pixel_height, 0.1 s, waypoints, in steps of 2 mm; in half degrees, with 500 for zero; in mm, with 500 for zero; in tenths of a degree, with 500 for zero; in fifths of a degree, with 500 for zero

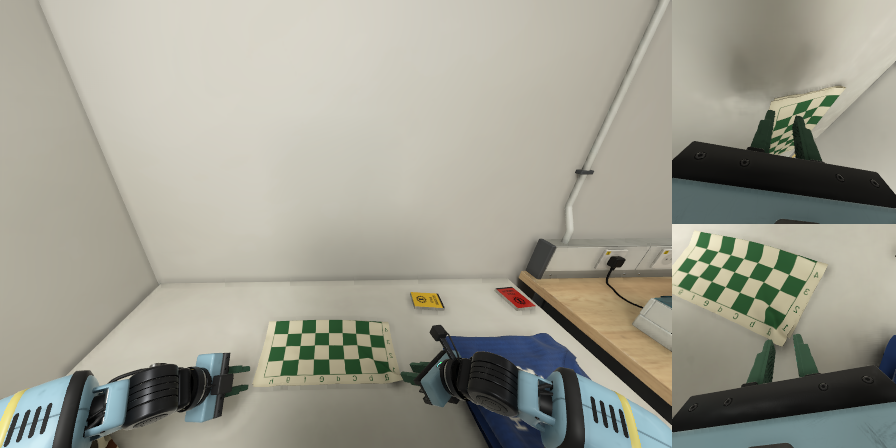R 185 563 344, -41 74 53, 79 0 61, 27. L -226 569 334, 38 74 56, -7 -58 81, 26. Base. Head 0 25. Camera 1473, 0 42 91, 100 0 0

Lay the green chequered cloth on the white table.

R413368464493509503504 L235374459490489497504 B500500500 E500501
